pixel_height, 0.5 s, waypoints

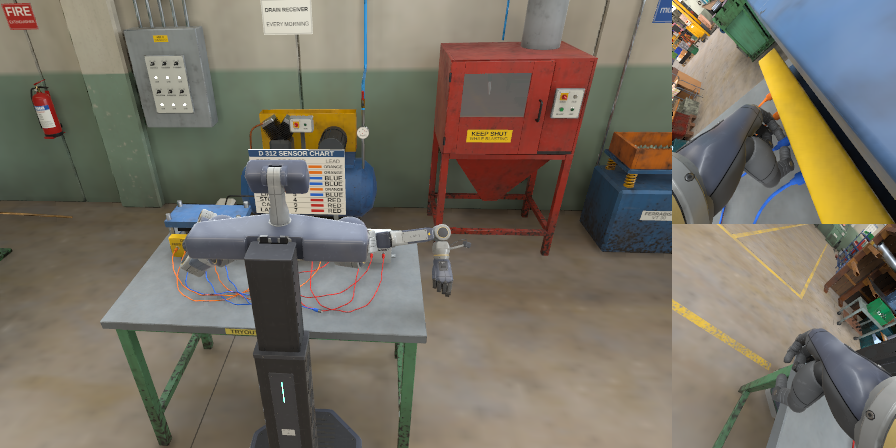R 396 1154 1398, 3 100 0, -6 0 -100, 9, tips 17 30 107, 18 64 108, 6 44 74, -10 40 66, -22 39 59. L -696 1189 1762, 7 100 3, 99 -7 -8, 1, tips 18 -36 106, 19 -58 106, 7 -45 63, -10 -43 56, -22 -41 51. Base. Camera 1232, -2 51 86, 100 3 0

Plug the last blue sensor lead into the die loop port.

R444292078t500501499i499499500m500500500r500500500l500500500 L197252044500500500499t502483491i504517488m500500500r500500500l501501501 B500500501
